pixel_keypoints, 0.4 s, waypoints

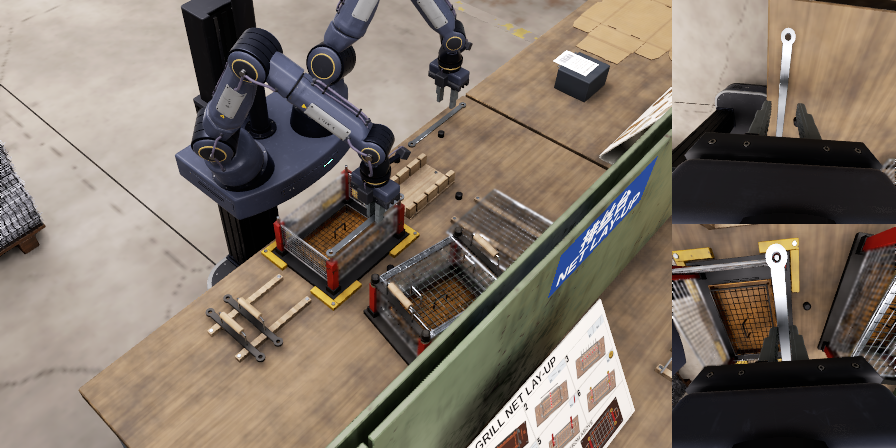R 93 -22 1714, 3 66 75, 72 50 -48, 16. L 324 -362 2120, 4 66 75, 72 50 -48, 36. Base. Camera 1430, -4 -66 -75

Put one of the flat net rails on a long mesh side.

R538433502534483499540489504 L612265500 B501500500
